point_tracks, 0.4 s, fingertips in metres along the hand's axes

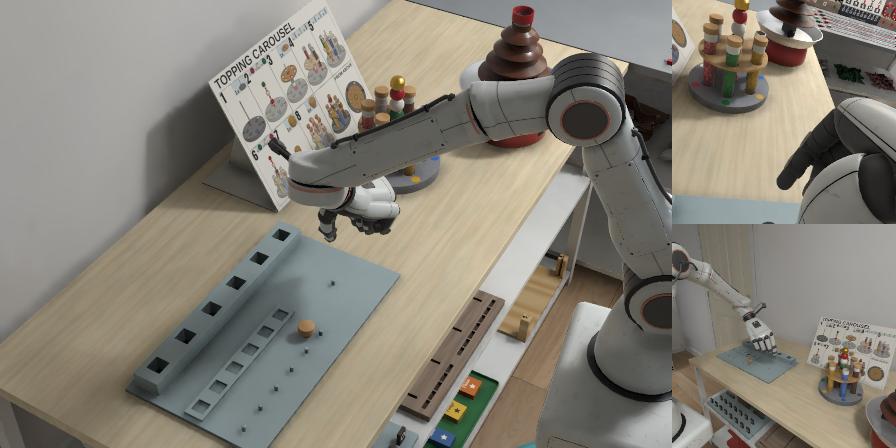R 16 3 1760, -18 56 81, 78 -43 47, 22, tips 21 36 177, 21 97 179, 9 62 105, -14 57 94, -30 56 84. Base. Camera 1290, 0 -76 -66
0: (356.8, 184.8, 1.663)
1: (334.6, 229.5, 1.750)
2: (352.8, 219.4, 1.770)
3 thumb: (0.021, 0.036, 0.177)
4 index: (0.021, 0.097, 0.179)
5 middle: (0.009, 0.062, 0.105)
6 ring: (-0.014, 0.057, 0.094)
7 little: (-0.030, 0.056, 0.084)
base: (0.000, 0.000, 0.000)

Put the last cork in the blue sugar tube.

0: (332.4, 230.2, 1.612)
1: (310.2, 274.1, 1.699)
2: (329.2, 263.3, 1.719)
3 thumb: (0.021, 0.036, 0.176)
4 index: (0.021, 0.098, 0.179)
6 ring: (-0.014, 0.057, 0.093)
